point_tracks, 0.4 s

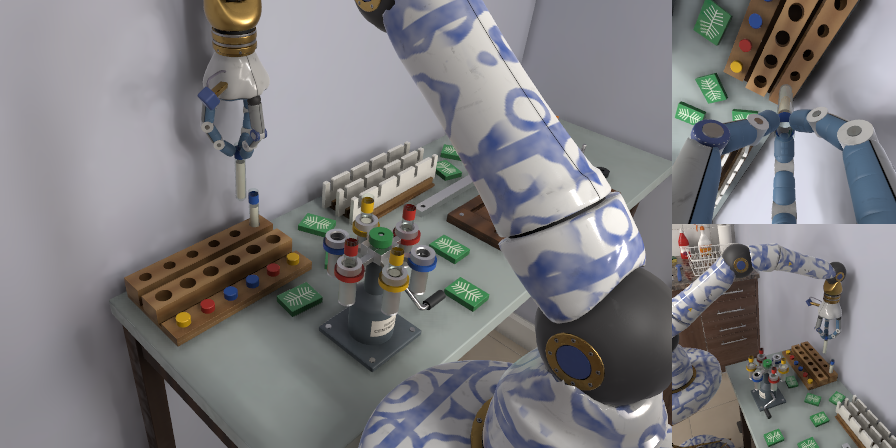R -144 -117 904, -5 81 59, -70 -45 55, 12, tips 0 -13 146, 12 7 146, -13 8 146. Base. Camera 653, 5 -81 -58
0: (235.1, 68.7, 0.833)
1: (245.5, 149.3, 0.895)
2: (232.5, 141.3, 0.913)
3: (0.000, -0.013, 0.146)
4: (0.012, 0.007, 0.146)
5: (-0.013, 0.008, 0.146)
base: (0.000, 0.000, 0.000)

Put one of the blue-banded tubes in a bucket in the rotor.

0: (279.4, 46.0, 0.769)
1: (284.8, 133.1, 0.833)
2: (275.4, 128.0, 0.844)
3: (0.000, -0.006, 0.143)
4: (0.002, 0.001, 0.141)
5: (-0.002, 0.001, 0.141)
